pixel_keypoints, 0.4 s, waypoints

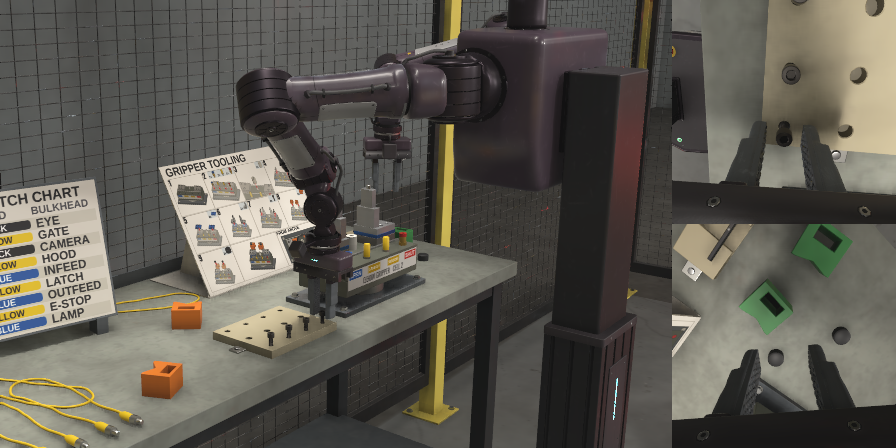R 122 -91 2304, -1 97 25, 99 -2 13, 38. L -26 167 1829, -1 97 25, -79 -16 59, 28. Base. Camera 657, 1 -97 -25

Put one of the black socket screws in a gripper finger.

R550371500 L486538500481625496489629504 B500500500
